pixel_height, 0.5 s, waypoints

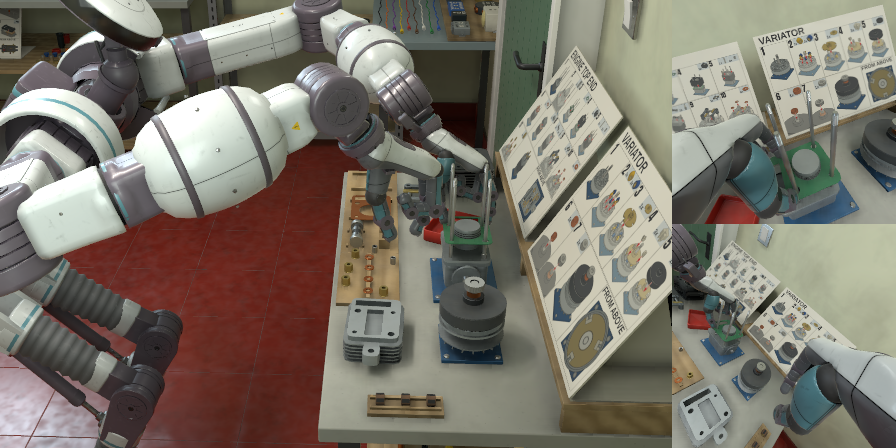R 91 610 1065, 0 100 0, 96 0 29, 8, tips 21 38 153, 23 79 154, 9 54 93. L 232 778 1403, -2 95 -31, -100 0 5, 34, tips 22 -26 153, 22 -106 155, 9 -55 79. Base. Camera 896, -1 49 87, 100 1 0

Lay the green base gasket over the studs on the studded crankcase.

R403226286500500500499t500501500i500500500m500500500 L460221101500500500485t501492498i501507500m500500500 B500500500
